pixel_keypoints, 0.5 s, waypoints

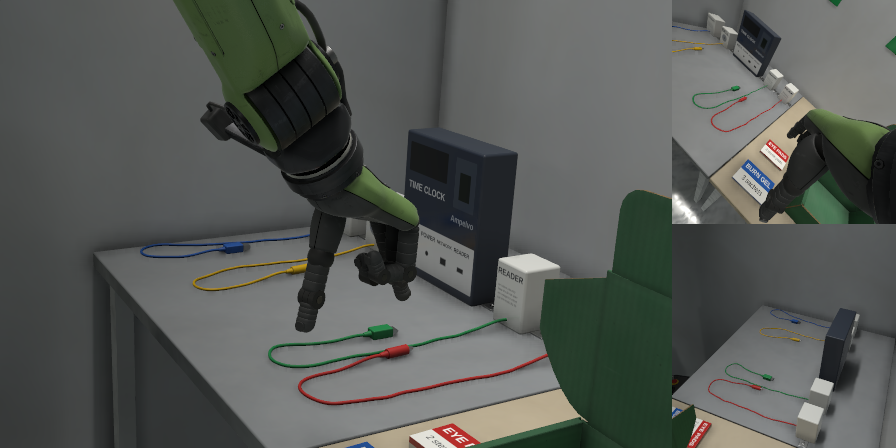R 19 69 819, -4 96 29, 73 -17 66, 72, tips 15 -12 123, 15 105 124, 6 43 77, -10 39 69. Base. Camera 484, 4 -96 -29

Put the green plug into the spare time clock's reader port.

R527417501t500500500i500500500m500500498r500501497 B505500557
